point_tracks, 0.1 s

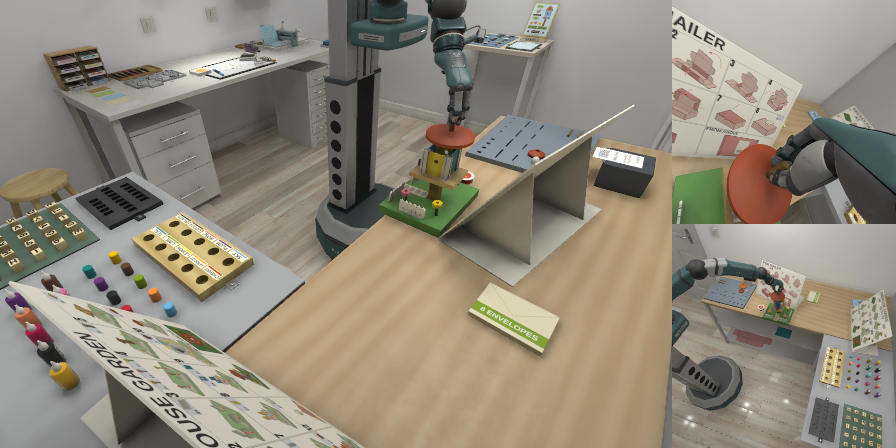R 268 -243 809, 4 77 63, 4 63 -78, 4, tips 15 37 124, 24 56 126, 6 57 125. Base. Camera 1357, -2 -79 -62
0: (462.1, 60.6, 0.733)
1: (450.9, 114.5, 0.818)
2: (454.0, 118.7, 0.800)
3: (0.015, 0.037, 0.124)
4: (0.024, 0.056, 0.126)
5: (0.006, 0.057, 0.125)
base: (0.000, 0.000, 0.000)

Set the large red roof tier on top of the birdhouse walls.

0: (455.2, 64.6, 0.733)
1: (445.0, 118.7, 0.816)
2: (447.4, 122.2, 0.800)
3: (0.016, 0.044, 0.123)
4: (0.023, 0.053, 0.125)
5: (0.006, 0.054, 0.124)
